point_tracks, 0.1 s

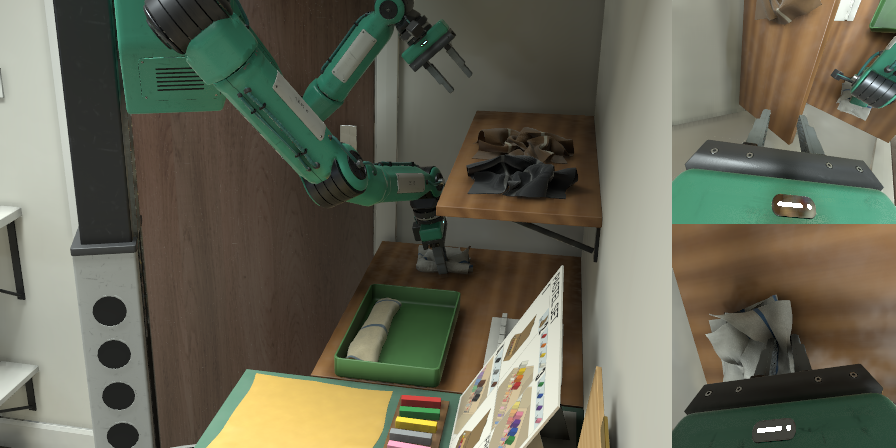R 243 94 2050, 26 88 39, -17 44 -88, 22. L 261 -309 1933, 67 74 11, -72 59 37, 40. Base. Camera 1629, -1 -94 -35
0: (430.4, 217.6, 2.003)
1: (442.6, 259.9, 2.068)
2: (441.3, 268.8, 2.032)
10: (420.4, 36.0, 1.919)
11: (446.3, 87.7, 1.944)
12: (468.0, 69.4, 1.922)
base: (0.000, 0.000, 0.000)

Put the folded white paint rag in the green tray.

0: (430.3, 218.2, 2.003)
1: (442.5, 260.9, 2.067)
2: (441.4, 269.1, 2.033)
10: (420.4, 36.0, 1.919)
11: (446.4, 87.8, 1.944)
12: (468.0, 69.5, 1.922)
